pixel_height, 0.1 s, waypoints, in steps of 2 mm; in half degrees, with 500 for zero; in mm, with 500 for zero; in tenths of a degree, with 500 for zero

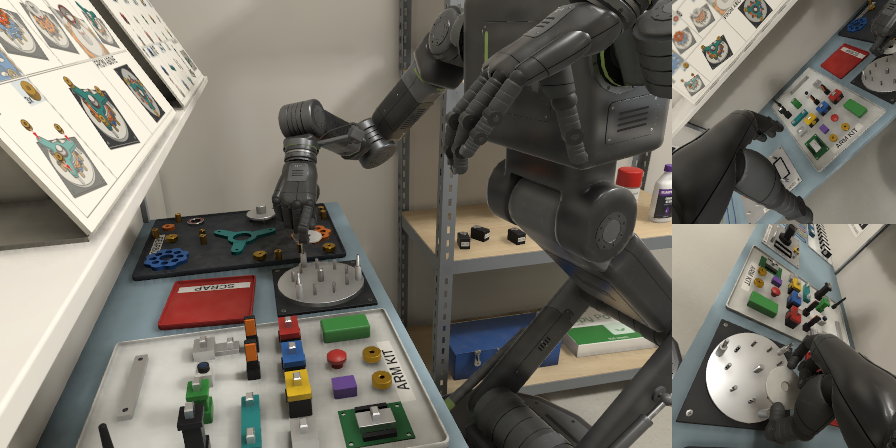R -66 372 848, 0 100 1, -11 1 -99, 30, tips 16 16 108, 16 78 109, 6 45 64, -10 42 57, -22 42 51. L 172 133 488, 1 100 0, 100 -1 -3, 96, tips 15 12 123, 21 -106 124, 4 -106 125, -13 -107 122, -28 -104 102. Base. Camera 1185, -2 38 93, 100 4 0

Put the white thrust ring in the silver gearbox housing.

R320252398500494500484t499504499i500497499m500500500r500500500l500500500 L516153526 B500500500
